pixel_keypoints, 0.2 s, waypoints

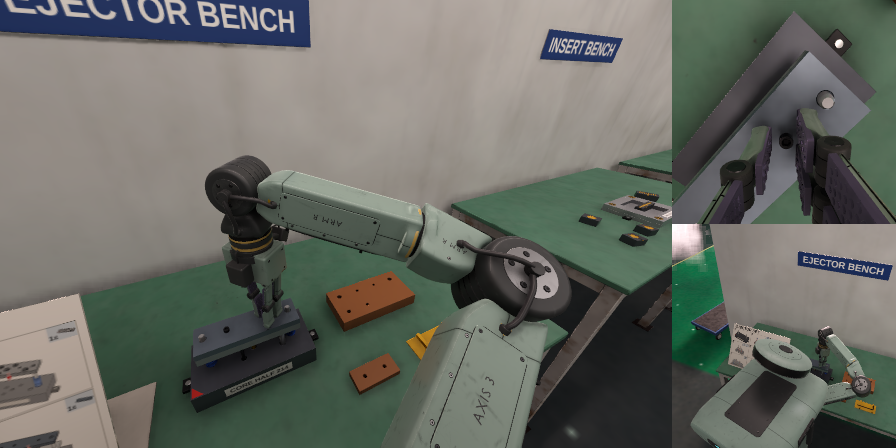R -131 160 472, 0 87 49, 92 20 -35, 17. Base. Camera 496, 0 -87 -49

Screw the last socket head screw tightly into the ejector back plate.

R419550498419628482439626515 B500500500
